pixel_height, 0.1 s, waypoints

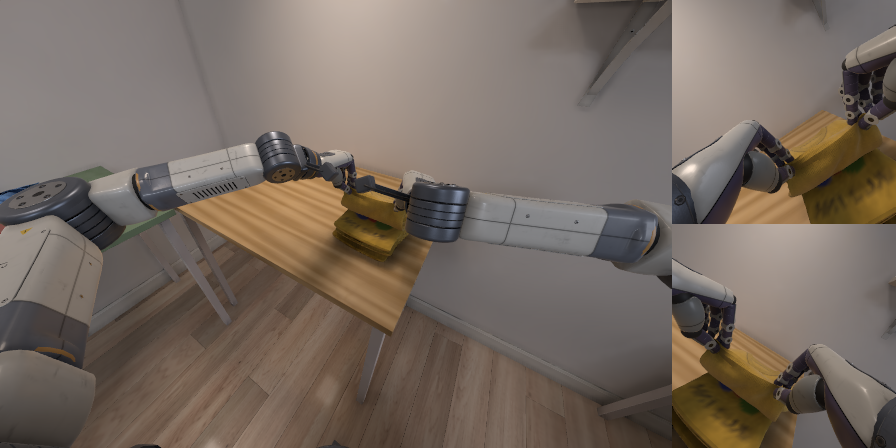R 146 300 425, -5 87 48, 35 -44 83, 1, tips 16 41 124, 22 54 127, 5 58 125, -12 49 121, -28 50 109. L 37 300 504, 37 89 25, -57 43 -70, 0, tips 16 -38 124, 22 -53 126, 4 -54 126, -13 -47 122, -28 -49 109. Base. Head 9 40. Camera 455, 0 64 77, 100 0 0

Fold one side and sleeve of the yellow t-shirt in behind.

R404190182497505499499t504537479i496474488m500491497r500500501l500500500 L353174181497505497499t505462480i497524488m501511494r500499500l500500500 B500500500 E496499
